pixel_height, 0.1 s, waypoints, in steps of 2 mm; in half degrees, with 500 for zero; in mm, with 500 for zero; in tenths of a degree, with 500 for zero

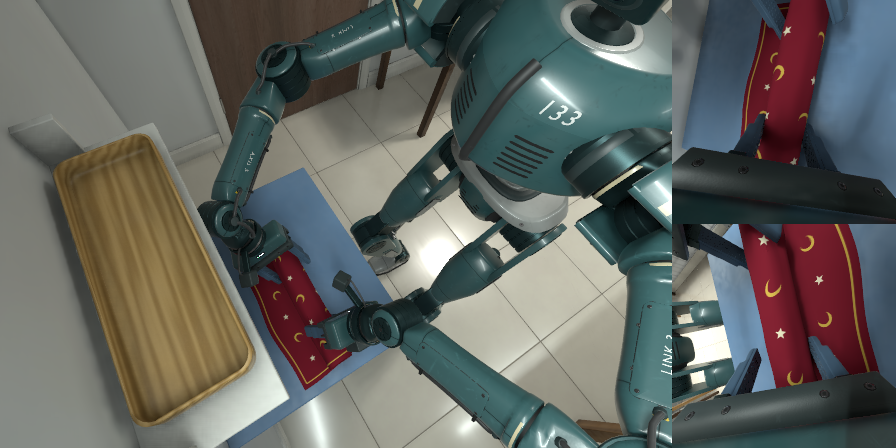R -58 710 236, 53 84 -12, -78 43 -45, 67. L 12 711 119, -53 84 12, 78 43 45, 49. Base. Camera 1503, 5 90 43, 100 -5 0

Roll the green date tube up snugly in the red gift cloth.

R290267396500500500501 L321324396500500500490 B499499500
